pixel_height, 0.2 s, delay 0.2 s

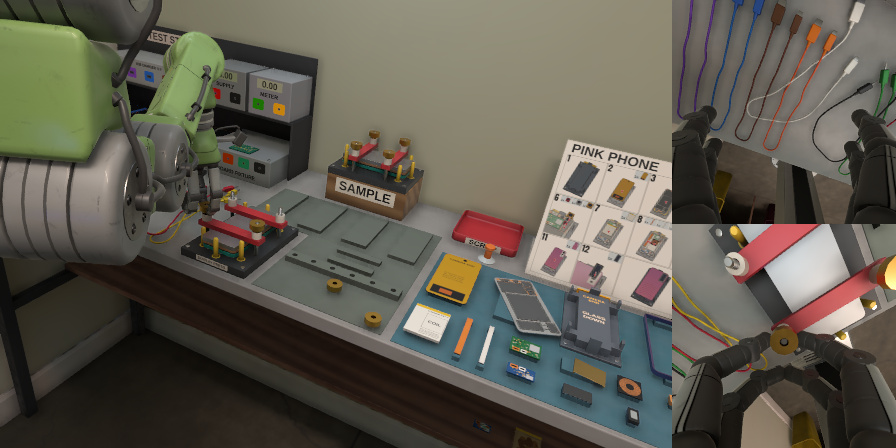R -205 415 806, 1 100 0, 55 0 -84, 20, tips 18 -18 146, 18 19 146, -18 6 142, -18 -6 142. L -529 352 1074, 0 100 0, 100 0 -5, 126, tips 18 74 147, 18 -74 147, -18 -74 147, -18 74 147. Base. Camera 498, 5 46 88, 99 -11 0

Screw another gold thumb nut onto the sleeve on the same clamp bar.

R198201082500607500485t500516494i500477491m500491495r500509495 L078111145 B500500500
